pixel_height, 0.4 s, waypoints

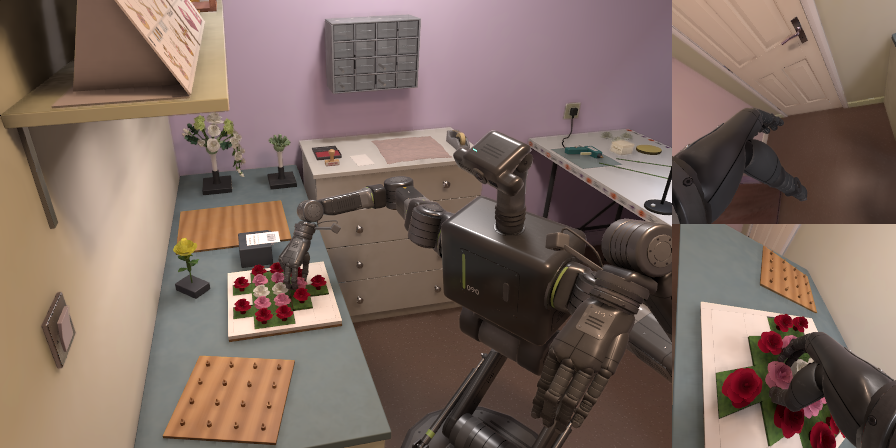R -137 912 1316, 0 100 0, -50 -1 -87, 39, tips 16 19 124, 24 74 125, 7 74 125, -10 43 56, -22 42 51. L 302 553 523, 0 100 0, 74 0 67, 96, tips 15 12 123, 21 -106 124, 4 -106 125, -13 -107 122, -28 -104 102. Base. Camera 973, -1 48 88, 100 3 0

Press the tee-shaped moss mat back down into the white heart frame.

R298282057500501499485t501517497i499491498m499491498r500500500l501499501 L562389420 B500500500
